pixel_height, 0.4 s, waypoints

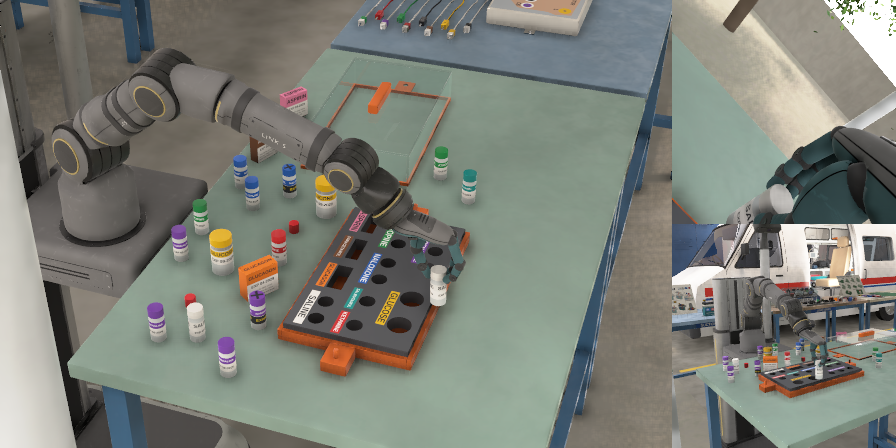R 147 1022 1318, 15 99 -5, 94 -16 -32, 17, tips 13 22 104, 18 51 105, 3 52 105. Camera 1120, 0 58 82, 100 1 0

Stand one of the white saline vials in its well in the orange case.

R360263105500488500485t502519494i499486495m501495498
